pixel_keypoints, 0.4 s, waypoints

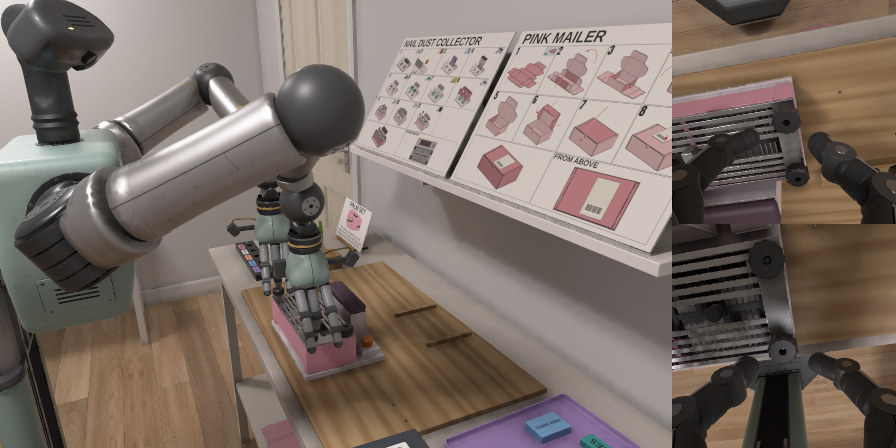R -49 181 966, 4 94 33, 31 31 -90, 36, tips 0 -28 145, 23 102 129, 0 26 146, -23 103 129. L -129 111 1152, 5 94 33, -14 -32 94, 36, tips 0 27 145, 23 -103 129, 0 -26 146, -23 -103 129. Base. Camera 614, -4 -95 -32

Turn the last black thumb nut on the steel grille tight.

R469555501469633503478656498t500500500i500499501m500501500r500500500 L436503503439571504442587500t500501500i500500500m500500500r500500500
